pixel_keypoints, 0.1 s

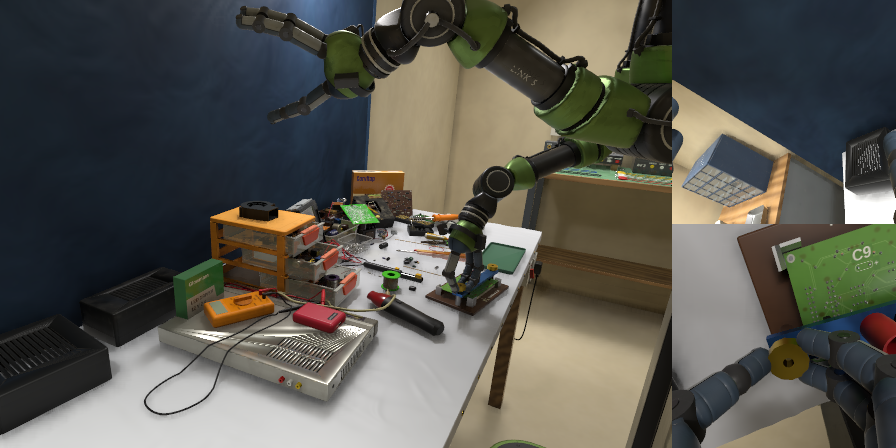R 282 139 976, -3 95 30, 81 -15 57, 14, tips 0 -15 144, 12 16 145, -12 15 146. L -98 -210 591, -99 1 15, 12 64 76, 126, tips 0 75 145, 12 -74 147, -12 -74 147. Base. Camera 475, 3 -95 -30

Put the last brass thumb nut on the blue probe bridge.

R629516501618591505625588497t500514494i500490497m500490497 L514264500 B500500500
